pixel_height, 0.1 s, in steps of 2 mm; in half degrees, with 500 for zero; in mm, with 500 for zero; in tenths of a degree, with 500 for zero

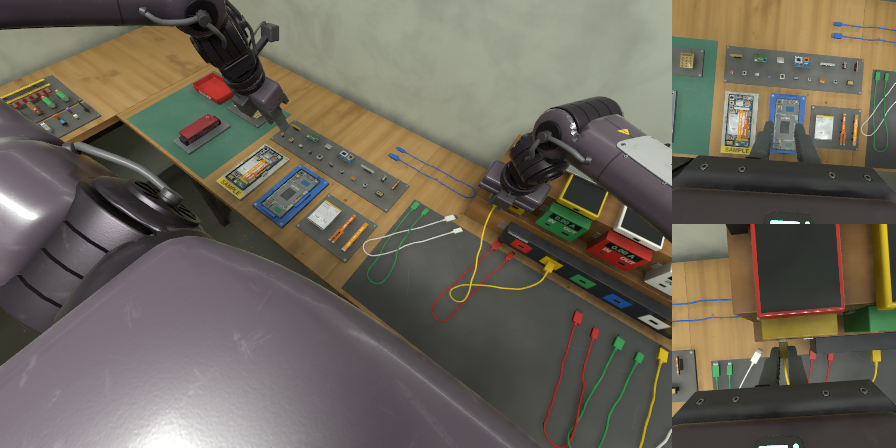R 373 534 383, 21 94 26, 78 0 -63, 11. L -129 412 512, 21 94 27, 78 0 -63, 29. Base. Camera 1473, 0 85 52, 100 0 0

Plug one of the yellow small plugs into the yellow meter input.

R498199470501500499490 L276120530500500500500 B500500500
